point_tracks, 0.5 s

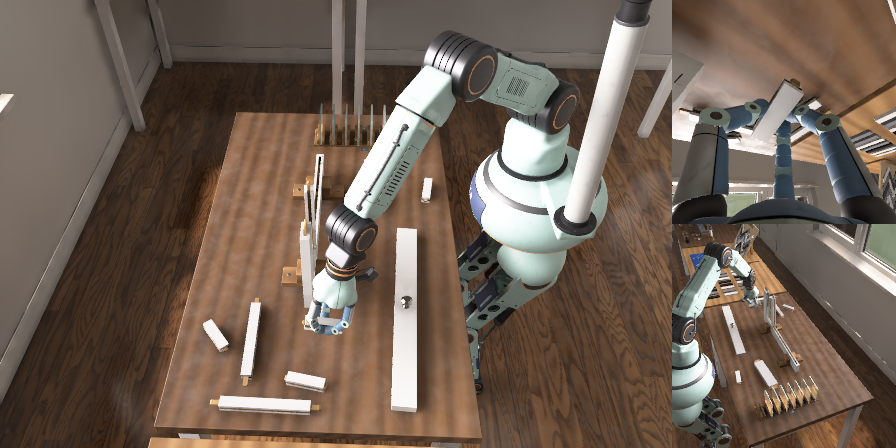R -22 213 1184, -20 81 55, 7 57 -82, 13, tips 0 -28 146, 7 4 146, -8 4 146. Base. Camera 1097, 0 -69 -72
0: (335.9, 282.2, 1.118)
1: (323.8, 320.2, 1.197)
2: (324.6, 331.8, 1.170)
3: (0.000, -0.028, 0.146)
4: (0.007, 0.004, 0.146)
5: (-0.008, 0.004, 0.146)
base: (0.000, 0.000, 0.000)

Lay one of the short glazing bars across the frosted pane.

0: (356.5, 261.1, 1.139)
1: (337.3, 307.8, 1.193)
2: (333.5, 311.4, 1.174)
3: (0.000, -0.012, 0.141)
4: (0.004, -0.005, 0.143)
5: (-0.005, -0.007, 0.142)
